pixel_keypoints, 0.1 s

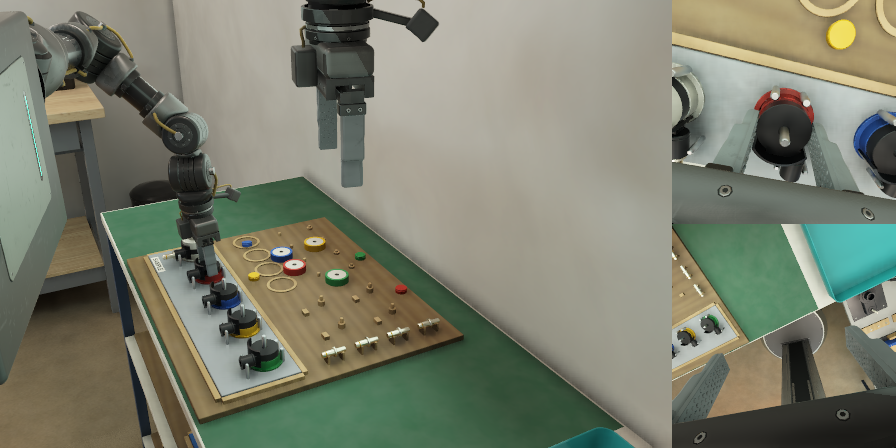R 3 -73 708, 1 91 42, 21 41 -89, 110. L -269 84 1411, 8 89 45, 44 37 -82, 47. Base. Camera 1539, -1 -91 -42

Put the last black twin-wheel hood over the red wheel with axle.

R501222500 L362484501376568505369552497 B500500500
